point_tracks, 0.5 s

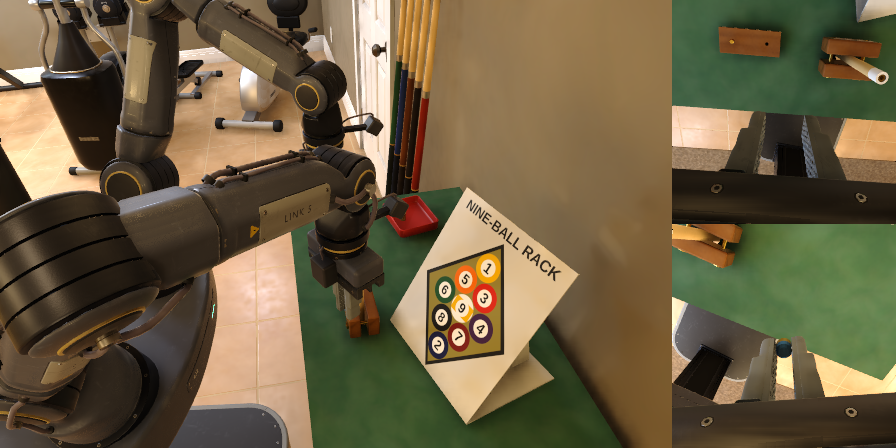R 18 121 700, 6 78 62, 60 47 -65, 12. L -10 -37 877, 7 78 62, 13 61 -78, 30. Base. Camera 732, -7 -78 -62
0: (342.5, 243.3, 0.626)
1: (340.3, 298.6, 0.711)
2: (353.7, 311.2, 0.690)
10: (323.9, 145.5, 0.803)
11: (331.1, 211.0, 0.857)
12: (327.7, 195.3, 0.897)
base: (0.000, 0.000, 0.000)

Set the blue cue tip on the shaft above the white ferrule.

0: (352.0, 196.3, 0.715)
1: (350.5, 252.7, 0.796)
2: (359.7, 257.7, 0.785)
10: (297.8, 114.6, 0.878)
11: (305.6, 176.5, 0.933)
12: (303.6, 163.3, 0.973)
